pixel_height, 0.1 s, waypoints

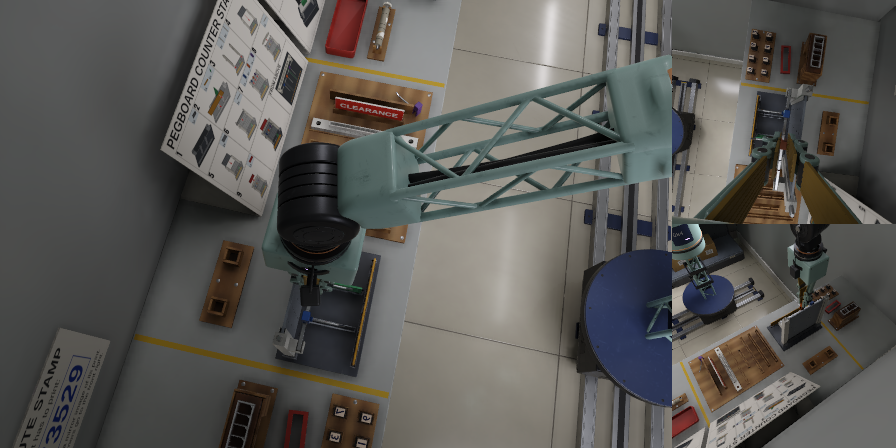R -37 837 184, -6 100 -4, -98 -5 22, 12. Camera 1096, 0 95 32, 100 0 0

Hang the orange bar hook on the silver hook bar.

R312280250500500500488
